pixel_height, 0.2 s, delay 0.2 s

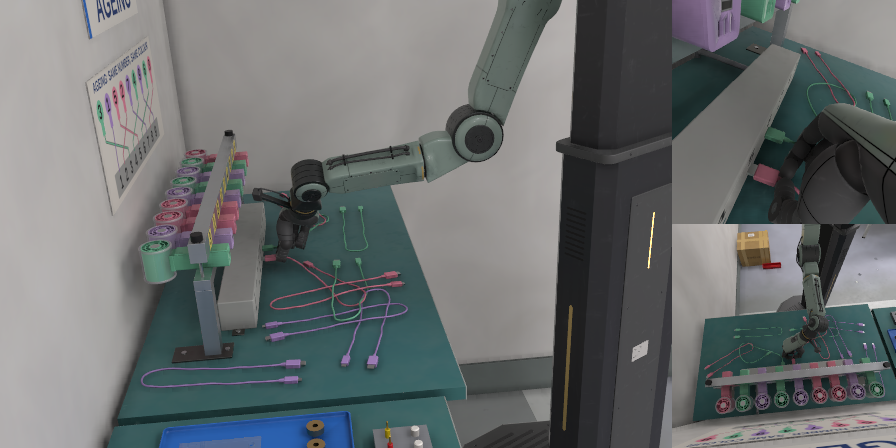R -176 696 1511, -31 95 -7, 0 7 100, 0, tips 22 46 128, 25 65 130, 8 54 79, -14 50 70. Base. Camera 713, -3 38 93, 100 7 0

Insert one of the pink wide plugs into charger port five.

R274259018500500500500t500503499i500498499m500499500r500500499 B500500500
